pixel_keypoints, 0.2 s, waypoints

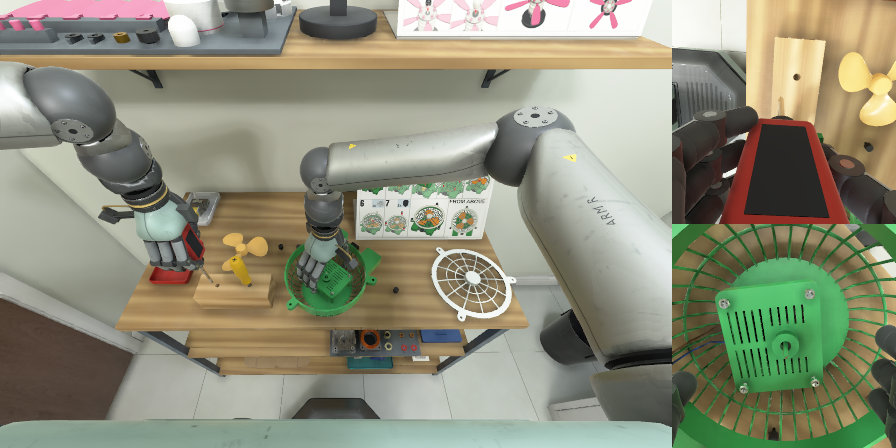R -25 108 669, -1 64 77, -70 55 -46, 114, tips 0 -67 146, 23 65 147, 0 65 147, -23 64 147. L -297 55 529, -1 64 77, 0 -77 64, 35, tips 0 25 144, 23 -25 147, 0 -28 145, -23 -24 146. Base. Head 0 50. Camera 701, 0 -64 -77

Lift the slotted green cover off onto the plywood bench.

R489520500506539497471585503t500503500i500496500m500496500r500497500 L324479498358526490351551508t500457475i500527490m500518495r500525491 B500500500
